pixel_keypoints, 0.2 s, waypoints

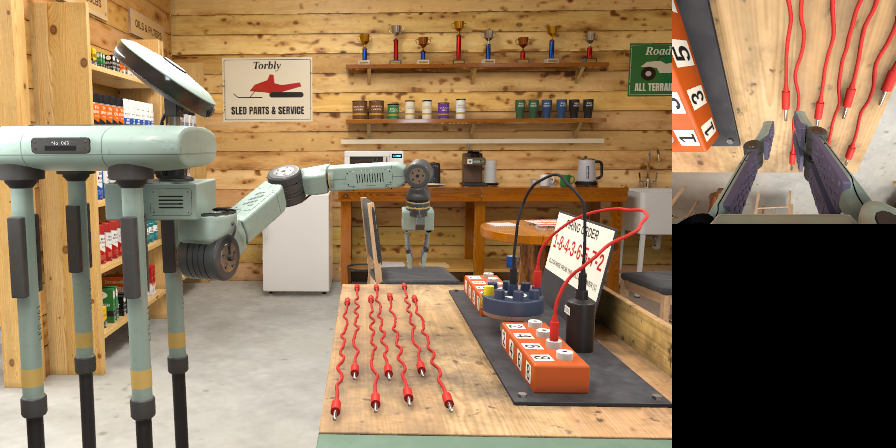R 222 101 1775, 1 96 28, -100 0 5, 24. Base. Camera 432, 0 -99 -12

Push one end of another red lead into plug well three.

R579510498586570504570569505
